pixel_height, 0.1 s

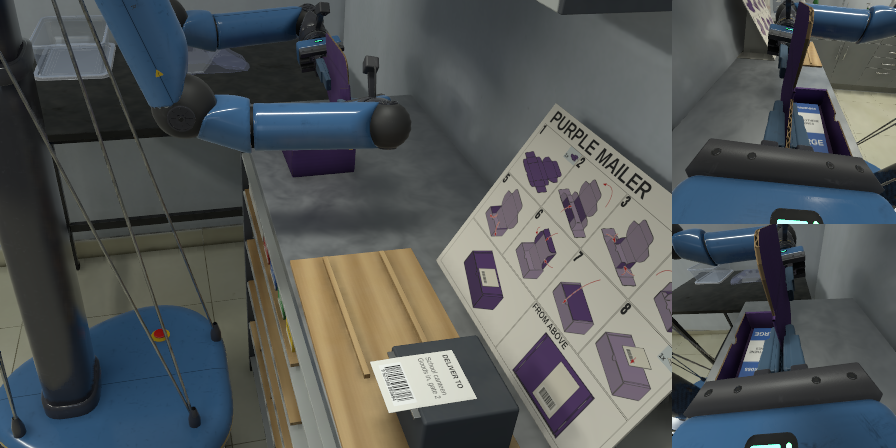R 41 513 1189, -27 27 93, 94 -13 31, 8. L 12 512 1313, 26 26 -93, -96 12 -24, 7. Base. Camera 637, 2 55 84, 100 -4 0

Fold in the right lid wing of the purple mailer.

R346105124500500500492 L331080125500500500523 B500500500
